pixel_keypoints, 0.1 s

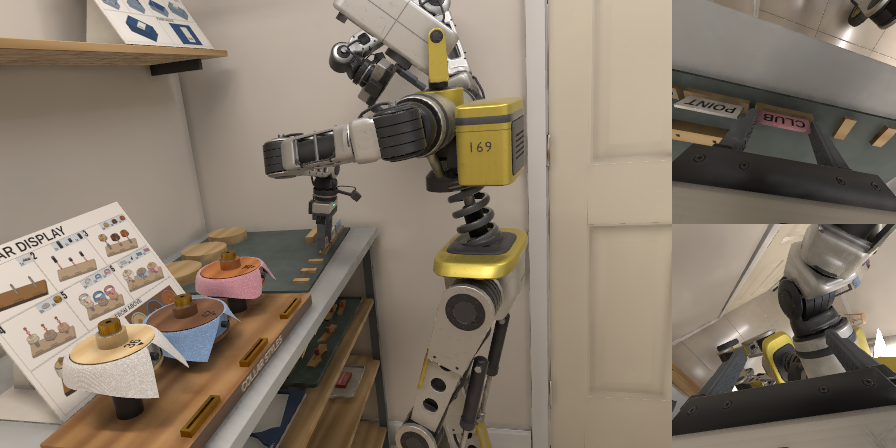R 185 -306 1349, 82 57 2, 43 -60 -67, 110. L -33 46 1497, -3 96 29, -21 27 -94, 71. Base. Camera 467, -11 -96 -26

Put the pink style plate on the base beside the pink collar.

L489457498484524501490512495 B500500500
